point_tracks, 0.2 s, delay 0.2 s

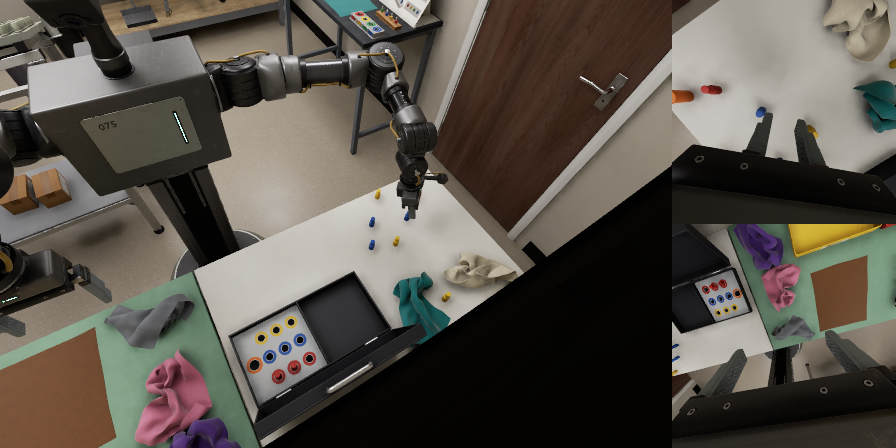R -417 132 526, -5 54 84, -89 35 -28, 110. L 245 -44 1096, 20 59 78, -28 80 -53, 32. Base. Camera 1835, 5 -54 -84
0: (0.6, 277.3, 0.425)
1: (106.9, 292.4, 0.544)
2: (11.6, 328.5, 0.508)
10: (411.3, 183.5, 1.002)
11: (411.1, 215.7, 1.082)
12: (413.6, 202.9, 1.110)
base: (0.000, 0.000, 0.000)

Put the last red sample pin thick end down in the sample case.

0: (0.5, 277.6, 0.425)
1: (106.8, 292.6, 0.544)
2: (11.5, 328.8, 0.508)
10: (419.5, 163.3, 1.054)
11: (420.1, 194.6, 1.135)
12: (420.1, 182.6, 1.164)
